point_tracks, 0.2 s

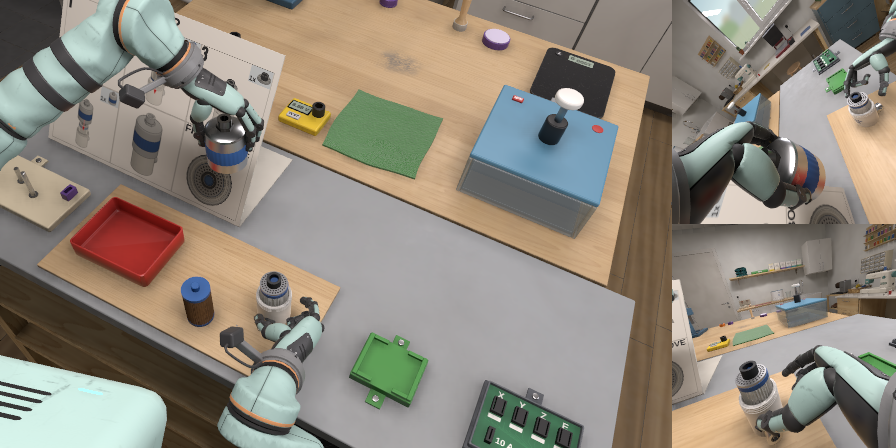R -76 124 794, -43 -27 86, 89 -30 35, 38, tips 13 5 105, 13 75 106, 6 36 60. L -160 -120 804, -10 62 78, -100 -5 -8, 52, tips 13 -7 105, 17 -72 105, 4 -72 105. Base. Camera 778, 10 -62 -78
0: (315.3, 348.6, 0.690)
1: (263.2, 317.0, 0.784)
2: (300.5, 302.7, 0.804)
3: (0.013, 0.005, 0.105)
4: (0.013, 0.075, 0.106)
5: (0.006, 0.036, 0.060)
10: (219.2, 71.6, 0.710)
11: (199.5, 138.6, 0.801)
12: (249.9, 141.9, 0.807)
13: (0.013, -0.007, 0.105)
14: (0.017, -0.072, 0.105)
15: (0.004, -0.072, 0.105)
base: (0.000, 0.000, 0.000)

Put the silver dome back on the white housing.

0: (312.6, 359.2, 0.715)
1: (257.0, 327.8, 0.805)
2: (304.2, 309.6, 0.831)
3: (0.013, -0.009, 0.104)
4: (0.013, 0.086, 0.104)
5: (0.006, 0.036, 0.062)
10: (219.3, 71.3, 0.710)
11: (204.8, 138.7, 0.802)
12: (244.8, 141.3, 0.806)
13: (0.015, -0.041, 0.097)
14: (0.016, -0.050, 0.102)
15: (0.005, -0.059, 0.103)
